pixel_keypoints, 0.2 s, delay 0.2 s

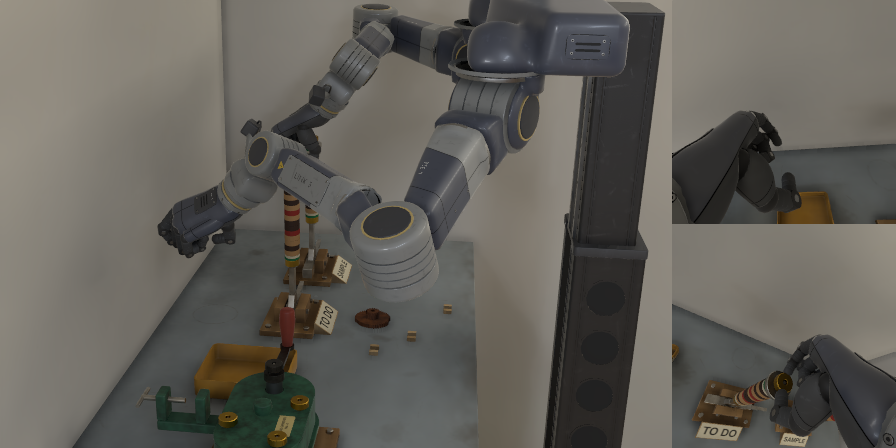R -80 -89 1677, -1 94 33, -93 -13 35, 11, tips 17 29 107, 18 64 108, 6 45 63, -10 42 56, -22 41 51. L -216 33 1448, -9 64 76, 99 -4 15, 24, tips 16 -19 106, 17 -74 108, 7 -43 74, -10 -40 66, -21 -39 59. Base. Camera 782, 1 -94 -34

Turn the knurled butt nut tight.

R456329498463429496449423502t500498500i500502500m500499501r500500500l501499501 L361456499378530500347532499t500500500i500499500m500500500r500499499l500500500 B500500500
